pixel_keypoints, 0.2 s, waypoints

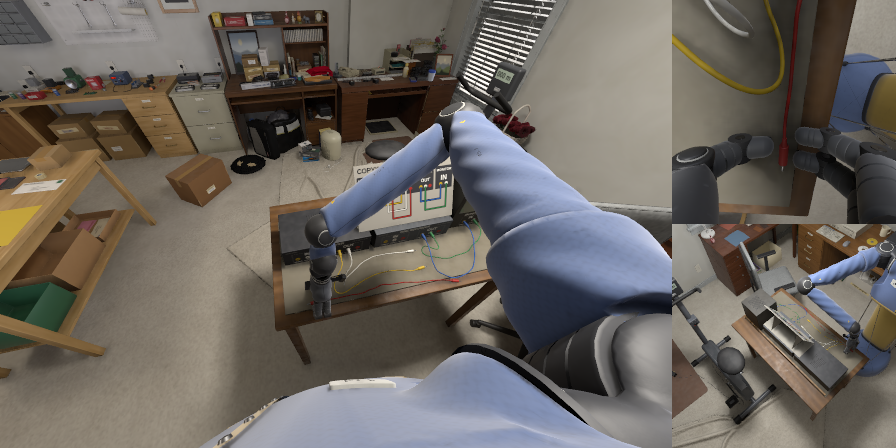R -65 284 816, -11 68 72, 24 72 -65, 22, tips 0 -23 158, 15 21 159, -15 22 160. Base. Camera 811, 0 -66 -75

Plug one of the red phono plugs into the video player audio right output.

R483591502480604506482625498t500500500i500500501m500500500 B500500500
